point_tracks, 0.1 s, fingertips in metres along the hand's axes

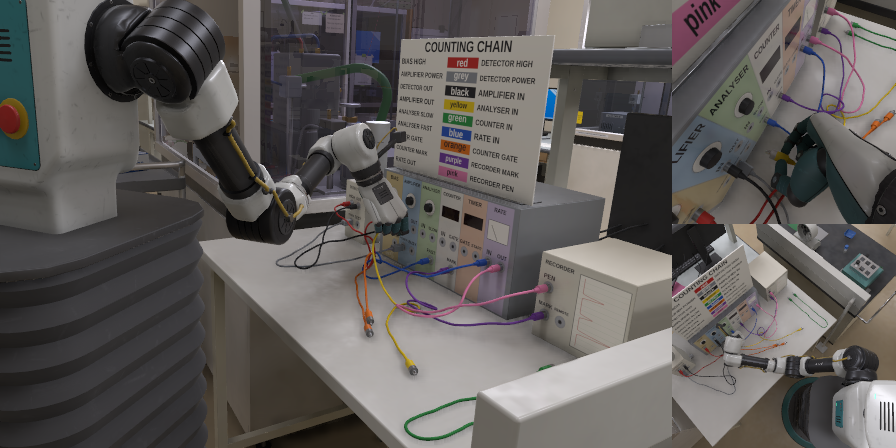R 125 13 1273, 9 62 78, 55 63 -56, 2, tips 19 33 107, 19 55 109, 7 45 63, -10 43 56, -22 41 51. Base. Camera 1266, 3 -96 -27
0: (390.6, 193.3, 1.179)
1: (388.3, 225.6, 1.279)
2: (394.2, 231.9, 1.266)
3 thumb: (0.019, 0.033, 0.107)
4 index: (0.019, 0.055, 0.109)
5 middle: (0.007, 0.045, 0.063)
6 ring: (-0.010, 0.043, 0.056)
7 little: (-0.022, 0.041, 0.051)
base: (0.000, 0.000, 0.000)

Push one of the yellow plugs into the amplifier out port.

0: (388.2, 199.1, 1.199)
1: (394.0, 229.8, 1.297)
2: (398.6, 235.5, 1.285)
3 thumb: (0.020, 0.041, 0.102)
4 index: (0.021, 0.042, 0.100)
7 little: (-0.021, 0.041, 0.051)
base: (0.000, 0.000, 0.001)
